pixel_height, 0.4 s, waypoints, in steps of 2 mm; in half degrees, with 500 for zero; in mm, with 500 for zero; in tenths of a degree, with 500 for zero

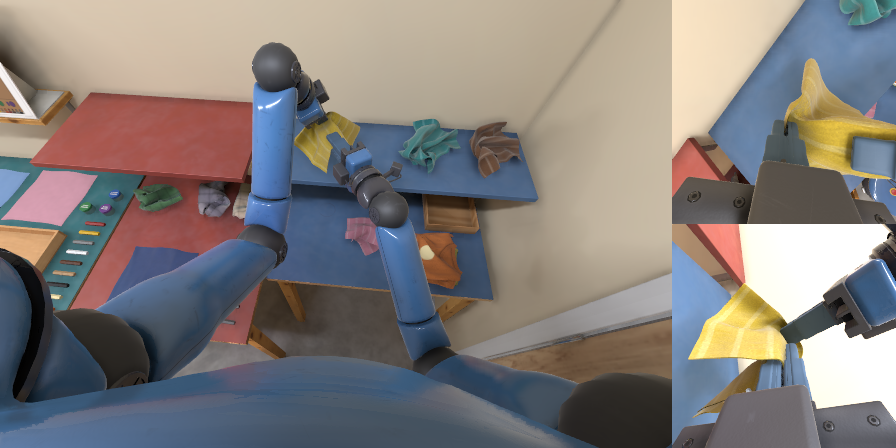R -5 463 503, -48 1 88, -1 -100 1, 6. L -38 451 571, 26 82 51, 39 39 -83, 2. Base. Camera 1754, 0 86 52, 100 0 0

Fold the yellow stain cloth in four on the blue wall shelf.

R337147646501477500498 L317126650503481486498 B500500500
